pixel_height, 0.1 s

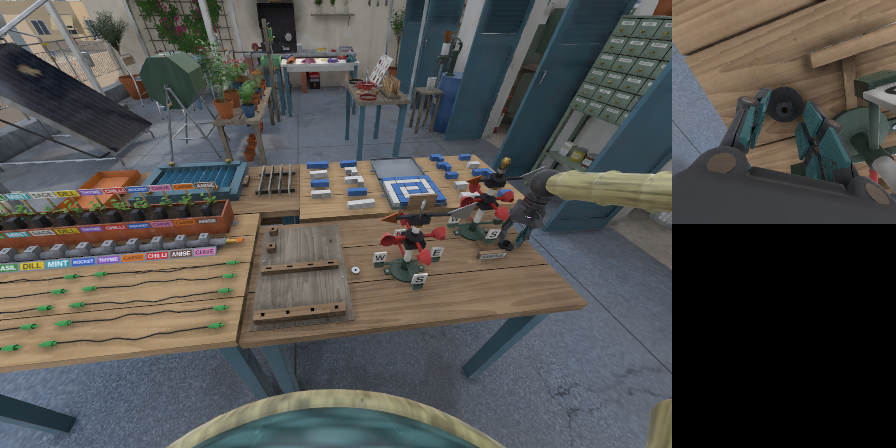R 649 639 645, -1 100 -1, -88 -1 47, 44. Base. Camera 676, 0 66 75, 100 0 0

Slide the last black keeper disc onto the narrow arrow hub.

R508239023500500500500 B500500500
